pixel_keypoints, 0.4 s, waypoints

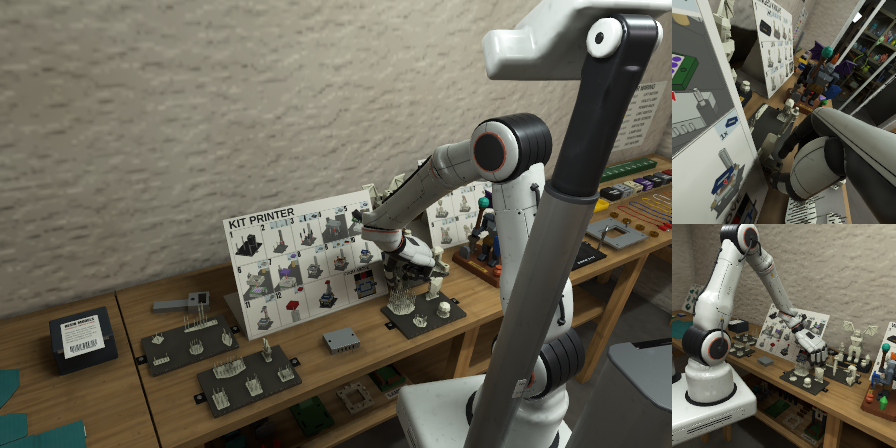R 182 154 1356, -10 76 64, 86 -26 44, 13, tips 21 42 177, 24 91 178, 7 62 106, -14 57 94, -30 56 85. Base. Camera 853, 6 -86 -51

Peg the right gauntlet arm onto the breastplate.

R570539504559586505565583502t500500500i501500500m500500500r500500500l501500500 B500500500
